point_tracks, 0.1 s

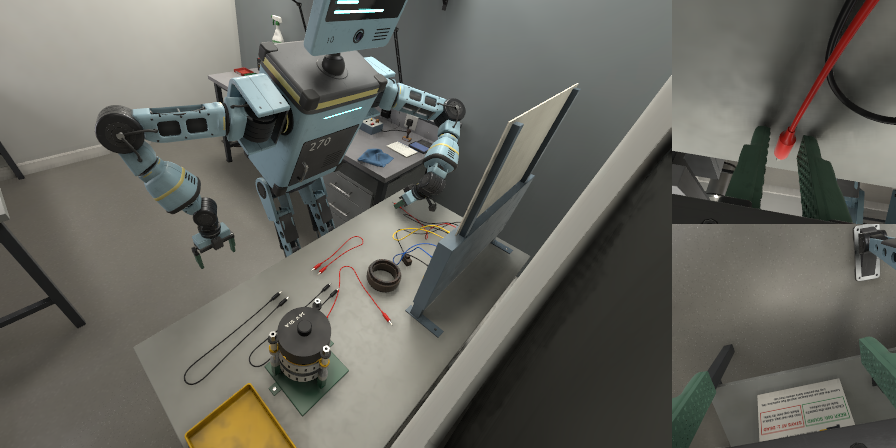R -423 116 1098, -8 73 67, 72 -43 55, 110. L 275 -85 1341, -44 33 84, -75 38 -54, 23. Base. Camera 1563, 9 -75 -66
0: (209.8, 231.3, 1.017)
1: (198.9, 264.6, 1.062)
2: (232.8, 246.8, 1.133)
10: (416.3, 192.2, 1.240)
11: (395.0, 205.3, 1.329)
12: (401.3, 201.9, 1.352)
base: (0.000, 0.000, 0.000)

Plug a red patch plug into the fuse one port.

0: (209.8, 231.4, 1.017)
1: (199.0, 264.7, 1.062)
2: (232.8, 246.9, 1.133)
10: (416.2, 192.6, 1.242)
11: (396.6, 204.7, 1.337)
12: (399.5, 203.1, 1.347)
